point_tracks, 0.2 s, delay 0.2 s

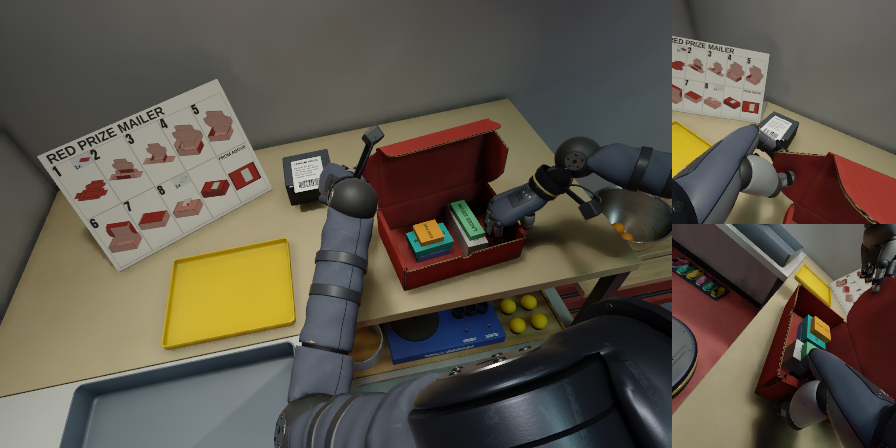R 362 37 875, 17 65 74, -98 17 7, 4, tips 13 32 124, 18 49 123, 5 52 123, -13 55 122, -28 57 109. L 46 -86 820, 51 -1 86, 80 38 -47, 4, tips 15 -38 125, 24 -54 126, 7 -59 126, -10 -40 66, -21 -39 60. Base. Camera 739, -13 -65 -75
0: (514.0, 201.6, 0.785)
1: (510.8, 239.2, 0.874)
2: (499.6, 241.2, 0.875)
3: (0.013, 0.032, 0.124)
4: (0.018, 0.049, 0.123)
5: (0.005, 0.052, 0.123)
6: (-0.013, 0.055, 0.122)
7: (-0.028, 0.057, 0.109)
10: (326.3, 174.1, 0.717)
11: (363.1, 181.8, 0.814)
12: (353.2, 177.9, 0.826)
13: (0.015, -0.038, 0.125)
14: (0.024, -0.054, 0.126)
15: (0.007, -0.059, 0.126)
16: (-0.010, -0.040, 0.066)
17: (-0.021, -0.039, 0.060)
base: (0.000, 0.000, 0.000)

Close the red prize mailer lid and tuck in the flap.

0: (514.8, 205.9, 0.797)
1: (511.6, 242.9, 0.884)
2: (502.1, 244.5, 0.886)
3: (0.019, 0.066, 0.109)
4: (0.019, 0.037, 0.118)
5: (0.005, 0.045, 0.120)
6: (-0.012, 0.050, 0.120)
7: (-0.027, 0.056, 0.108)
10: (354.6, 181.8, 0.693)
11: (376.6, 184.7, 0.803)
12: (366.8, 183.3, 0.809)
13: (0.016, -0.052, 0.119)
14: (0.023, -0.048, 0.123)
15: (0.006, -0.050, 0.122)
16: (-0.010, -0.040, 0.065)
17: (-0.021, -0.039, 0.058)
